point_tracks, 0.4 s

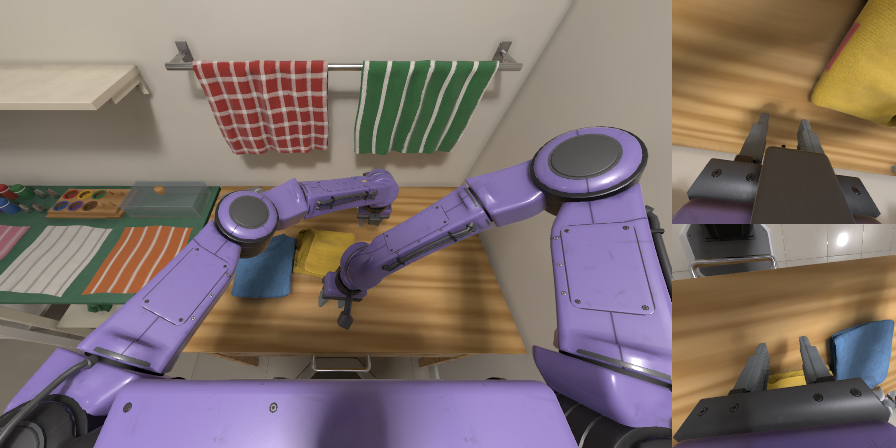R -12 204 616, -32 59 74, -95 -17 -28, 43. L 110 -9 769, 0 39 92, -100 0 0, 42. Base. Head 0 54. Camera 1507, 0 -58 -81
0: (346.6, 282.0, 0.527)
1: (341.5, 300.9, 0.625)
2: (318.8, 299.0, 0.608)
10: (373.7, 203.4, 0.658)
11: (358.8, 220.3, 0.769)
12: (377.7, 220.3, 0.769)
base: (0.000, 0.000, 0.000)
head: (0.001, 0.951)

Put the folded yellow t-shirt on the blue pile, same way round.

0: (351.0, 272.2, 0.541)
1: (353.3, 280.1, 0.655)
2: (331.4, 276.4, 0.650)
10: (373.7, 203.5, 0.659)
11: (358.9, 220.4, 0.769)
12: (377.7, 220.4, 0.769)
head: (0.003, 0.950)
